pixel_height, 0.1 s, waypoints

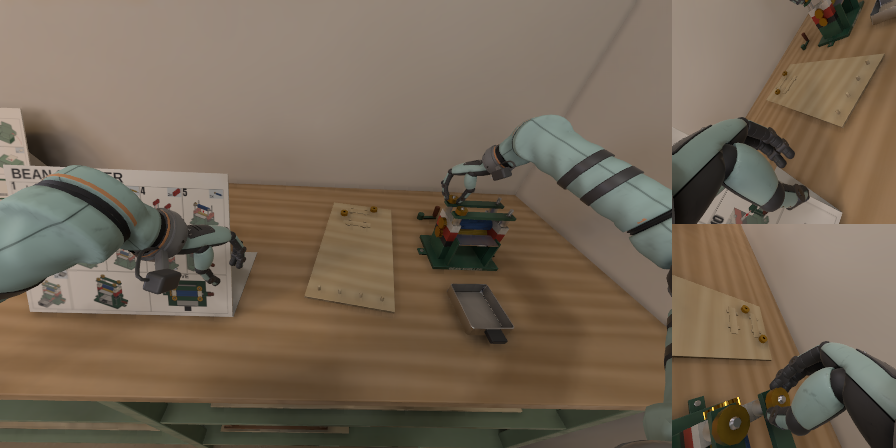R 311 299 492, 1 100 0, -54 0 84, 16, tips 8 24 104, 19 49 104, 7 55 106. L -174 313 250, 0 100 0, -44 0 -90, 30, tips 12 -18 105, 20 -61 105, 5 -61 105. Base. Camera 475, 3 63 78, 100 -4 0

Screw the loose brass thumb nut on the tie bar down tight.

R452196176500512500484t510529488i498490496m498480489 L226269162499499500499t500499500i500500501m500500500 B500500500
